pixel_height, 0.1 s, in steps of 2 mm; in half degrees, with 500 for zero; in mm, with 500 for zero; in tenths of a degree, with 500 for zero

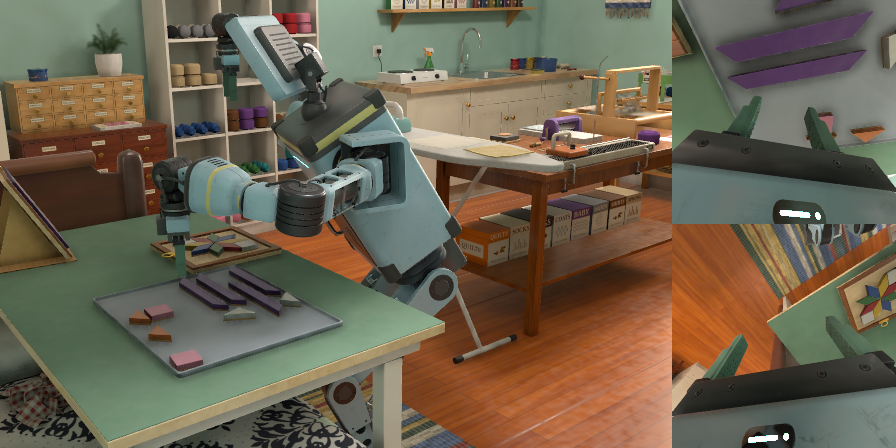R -328 259 2296, 0 100 0, 29 0 -96, 110. L -353 551 1561, 0 100 0, 22 0 -97, 61. Base. Camera 1455, 0 28 96, 100 1 0

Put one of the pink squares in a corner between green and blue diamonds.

R229094598 L167277447499478500500 B500500500
